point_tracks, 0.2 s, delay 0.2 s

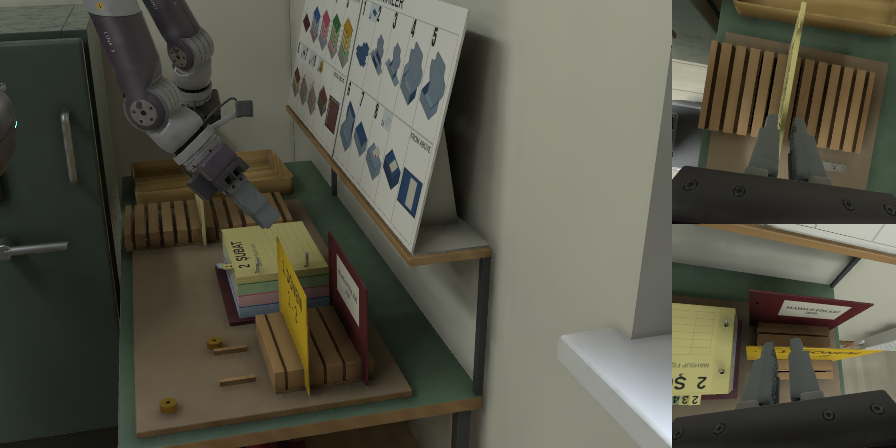R -101 -11 1160, 68 69 25, 35 1 -94, 16. L -271 -145 1554, -8 72 68, 97 -9 21, 15. Base. Camera 1391, -2 -93 -37
0: (205.7, 156.3, 1.129)
1: (262.0, 215.5, 1.177)
2: (268.6, 215.4, 1.143)
10: (192.3, 96.7, 1.472)
11: (204.3, 147.6, 1.558)
12: (185.8, 149.0, 1.551)
base: (0.000, 0.000, 0.000)

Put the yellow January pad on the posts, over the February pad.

0: (205.9, 156.2, 1.129)
1: (262.1, 215.5, 1.177)
2: (268.7, 215.4, 1.143)
10: (193.4, 111.9, 1.495)
11: (205.2, 161.3, 1.581)
12: (187.0, 162.7, 1.574)
